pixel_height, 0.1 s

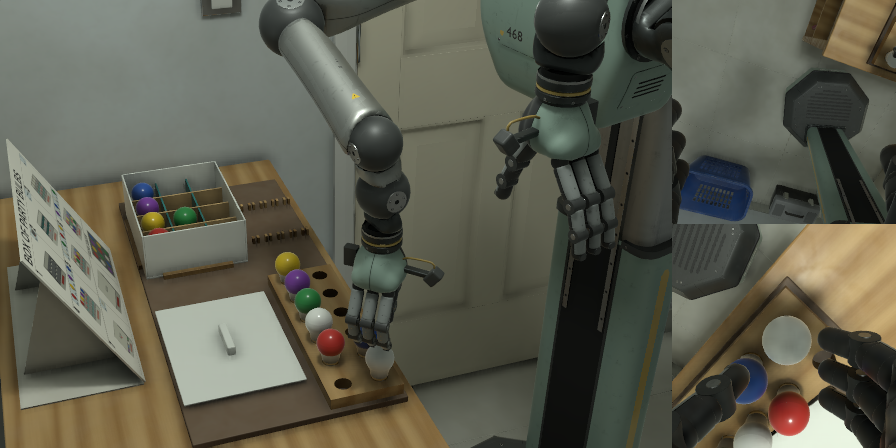R 71 887 1197, 1 100 0, -40 1 -92, 46, tips 0 -33 145, 23 31 146, 0 31 146, -23 31 146. L 249 567 988, 0 100 0, -55 0 84, 126, tips 0 76 145, 23 -74 147, 0 -74 147, -23 -74 147. Base. Camera 1014, 0 51 86, 100 0 0

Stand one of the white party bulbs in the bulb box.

R381328123499500501501t500500500i500500500m500500500r500500500 L546212446500500500500 B500500500
